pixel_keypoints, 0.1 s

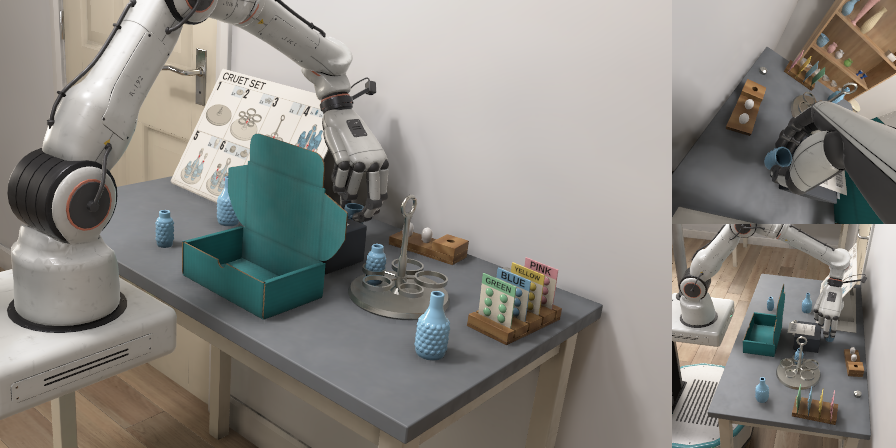R 37 -34 1567, -15 88 45, 58 45 -68, 32, tips 21 41 176, 33 94 178, 9 95 178, -14 59 84, -30 58 76. Base. Camera 1388, 8 -94 -35

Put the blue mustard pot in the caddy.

R532363477517442475528453481t501510497i499496499m499495499r500501496l500501497 B500500500
